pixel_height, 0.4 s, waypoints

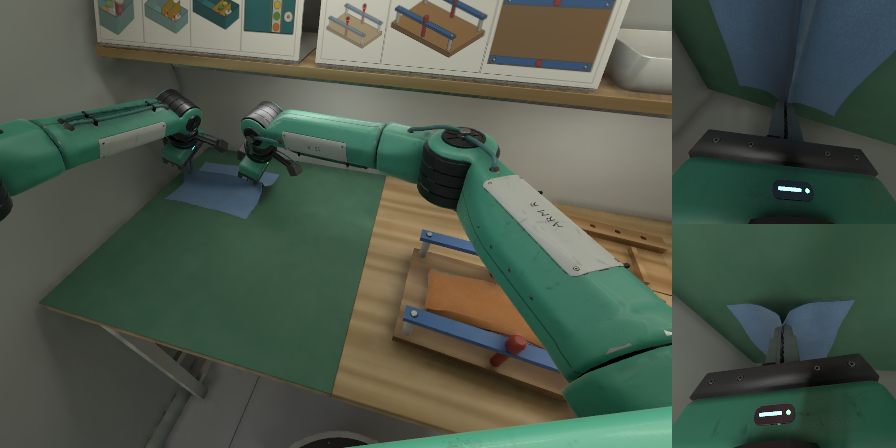R -213 462 603, -34 89 30, -29 20 -93, 2. L -409 464 661, -34 90 29, -29 19 -94, 2. Base. Head -6 46. Camera 514, 0 72 69, 100 0 0

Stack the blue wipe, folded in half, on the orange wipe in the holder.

R249169140516500495501 L171155139516500494499 B500500500 E501500
